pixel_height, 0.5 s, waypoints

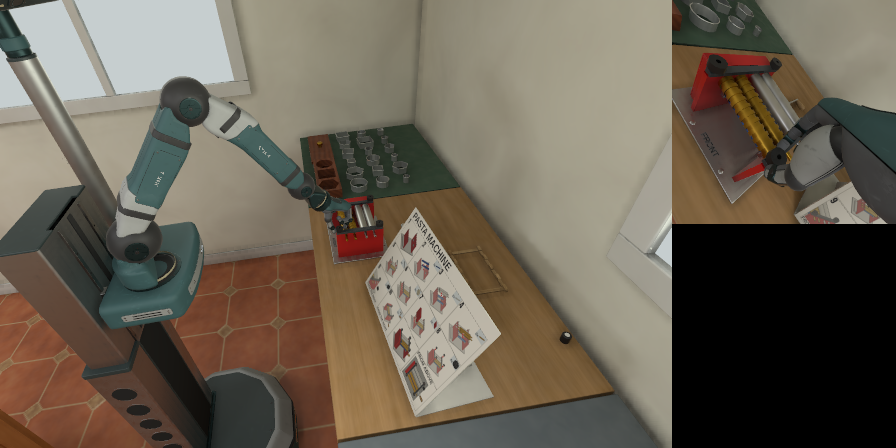R -44 732 906, 0 100 0, 88 1 48, 12, tips 15 27 124, 15 66 125, 7 44 74. Base. Camera 865, -5 62 78, 100 8 0

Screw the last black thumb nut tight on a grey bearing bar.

R338227131486474489503t500498500i500502500m500500500 B500500500
